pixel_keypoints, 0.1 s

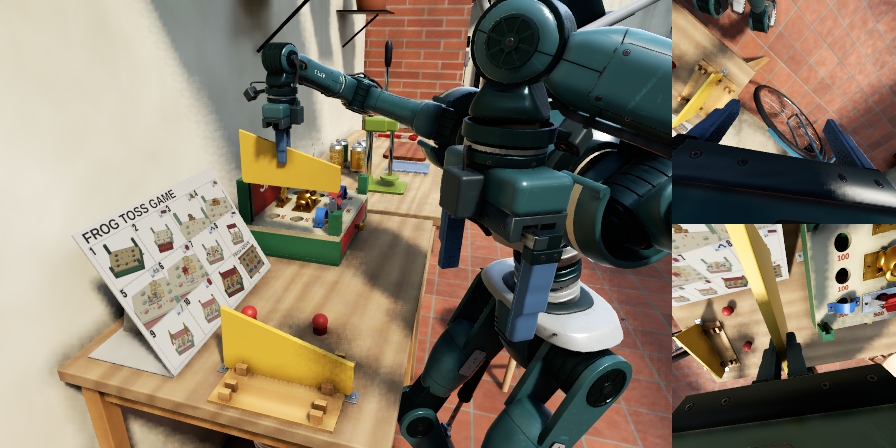R -119 -153 956, -2 92 40, 27 -38 88, 9. L 134 58 390, -1 92 40, 24 39 -89, 110. Base. Camera 563, 1 -91 -40

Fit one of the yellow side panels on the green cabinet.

R446311559446390561449386552 L664403500687655500609544500 B500500500
